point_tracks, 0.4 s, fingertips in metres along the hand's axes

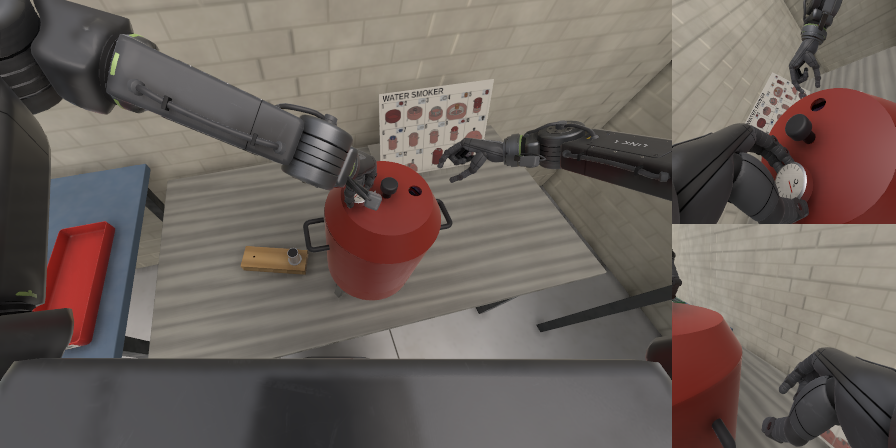R 260 -123 623, -55 56 62, -56 -80 23, 18, tips 13 18 105, 13 61 105, 5 37 62, -8 34 55, -18 33 50. L 42 -59 503, 1 50 86, -54 73 -42, 32, tips 13 -12 104, 21 -58 105, 6 -57 105, -9 -36 47, -19 -35 42. Base. Head 0 59. Camera 815, 0 -51 -86
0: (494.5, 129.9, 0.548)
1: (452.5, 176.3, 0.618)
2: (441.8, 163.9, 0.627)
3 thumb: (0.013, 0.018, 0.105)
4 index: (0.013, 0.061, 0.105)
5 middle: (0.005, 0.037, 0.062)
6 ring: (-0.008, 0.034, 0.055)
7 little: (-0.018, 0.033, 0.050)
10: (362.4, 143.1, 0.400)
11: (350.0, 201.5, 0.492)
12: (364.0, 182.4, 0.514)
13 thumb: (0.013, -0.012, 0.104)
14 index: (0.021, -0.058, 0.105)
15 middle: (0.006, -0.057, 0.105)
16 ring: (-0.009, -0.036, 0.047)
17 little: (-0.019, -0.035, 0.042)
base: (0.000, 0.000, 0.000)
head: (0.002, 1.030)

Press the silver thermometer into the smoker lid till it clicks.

0: (494.9, 129.9, 0.547)
1: (452.8, 176.5, 0.617)
2: (441.9, 164.0, 0.626)
7 little: (-0.018, 0.033, 0.049)
10: (362.8, 142.6, 0.397)
11: (352.4, 198.5, 0.493)
12: (362.5, 184.7, 0.509)
13 thumb: (0.016, -0.044, 0.094)
14 index: (0.018, -0.042, 0.100)
15 middle: (0.005, -0.042, 0.098)
16 ring: (-0.009, -0.036, 0.046)
17 little: (-0.018, -0.035, 0.043)
head: (-0.001, 1.031)
